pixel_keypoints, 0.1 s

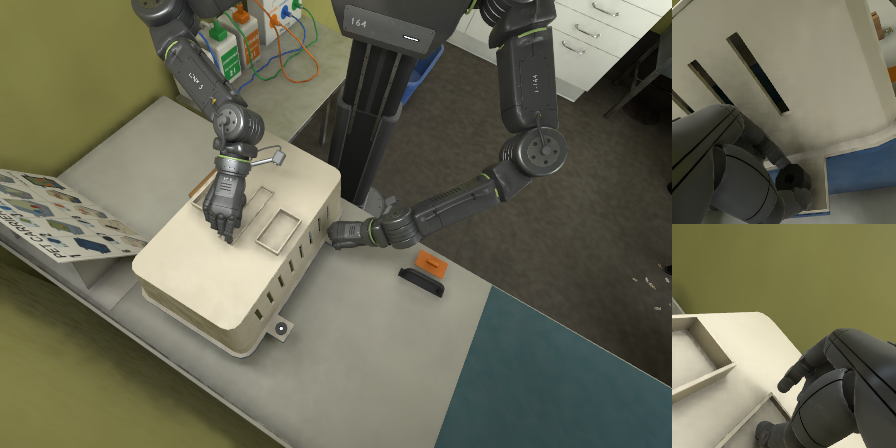R -202 14 646, -16 69 70, -12 70 -71, 17, tips 13 19 104, 12 61 105, 6 37 62, -8 34 55, -18 33 50. L 7 33 832, -20 30 93, 97 16 16, 9, tips 16 -25 104, 12 -56 105, 6 -38 53, -9 -36 47, -18 -35 43. Base. Camera 903, 12 -44 -89

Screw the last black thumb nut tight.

R394444516402498522392527505t498485501i500500500m500500500r500500500l500500500 L513498499505519498498518500t499470486i506531485r500500500l500500500
